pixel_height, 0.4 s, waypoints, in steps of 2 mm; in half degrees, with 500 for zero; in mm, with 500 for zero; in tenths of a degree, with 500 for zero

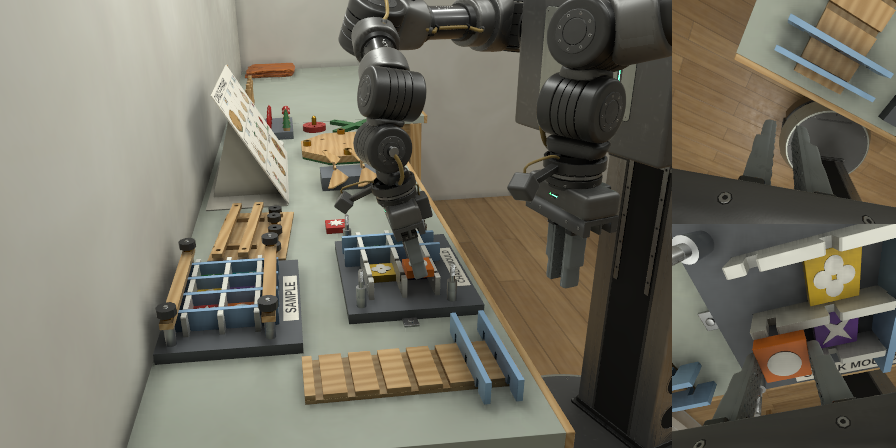R 113 476 955, 26 97 2, -8 0 100, 43. L 268 381 722, 0 100 0, -33 0 94, 17. Base. Camera 1304, -1 39 92, 100 4 0

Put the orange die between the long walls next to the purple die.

R416268409500500500490 L562272462
